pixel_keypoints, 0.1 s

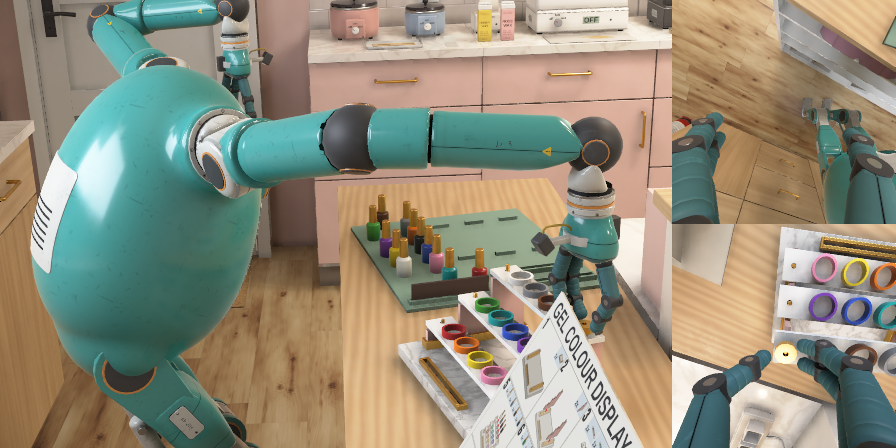R 331 122 1355, 5 94 34, -44 -29 85, 28, tips 0 -23 146, 12 22 147, -12 22 147. L -208 -237 2223, 4 94 34, 42 29 -86, 126, tips 0 75 145, 12 -74 147, -12 -74 147. Base. Camera 750, -4 -94 -34

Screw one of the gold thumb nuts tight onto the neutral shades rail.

R750509500762640506731631494t500500500i500500500m500500500 B500500500
